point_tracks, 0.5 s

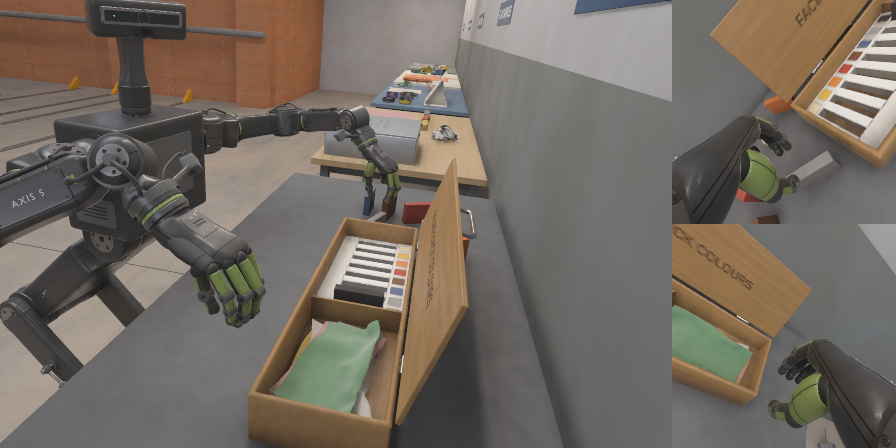R -138 108 604, 8 94 34, 94 4 -34, 37, tips 15 21 124, 21 73 126, 4 73 125, -13 73 122, -28 75 110. L 120 -79 1292, -6 92 40, -84 -26 48, 34, tips 15 -22 124, 24 -72 125, 6 -72 125, -10 -40 66, -22 -39 59. Base. Camera 1357, 7 -92 -39
0: (213.8, 219.4, 0.563)
1: (211.1, 303.3, 0.614)
2: (248.7, 307.8, 0.595)
3: (0.015, 0.021, 0.124)
4: (0.021, 0.073, 0.126)
5: (0.004, 0.073, 0.125)
6: (-0.013, 0.073, 0.122)
7: (-0.028, 0.075, 0.110)
10: (382.1, 152.7, 1.244)
11: (369.4, 192.4, 1.305)
12: (386.6, 196.9, 1.279)
13: (0.015, -0.022, 0.124)
14: (0.024, -0.072, 0.125)
15: (0.006, -0.072, 0.125)
16: (-0.010, -0.040, 0.066)
17: (-0.022, -0.039, 0.059)
base: (0.000, 0.000, 0.000)

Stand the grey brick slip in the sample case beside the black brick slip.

0: (213.8, 219.3, 0.563)
1: (211.1, 303.2, 0.614)
2: (248.6, 307.7, 0.595)
3: (0.015, 0.021, 0.125)
6: (-0.012, 0.073, 0.121)
7: (-0.027, 0.075, 0.109)
10: (379.2, 171.5, 1.262)
11: (367.0, 209.9, 1.322)
12: (383.0, 214.5, 1.297)
13: (0.015, -0.023, 0.124)
14: (0.024, -0.071, 0.125)
15: (0.006, -0.071, 0.125)
17: (-0.021, -0.039, 0.059)
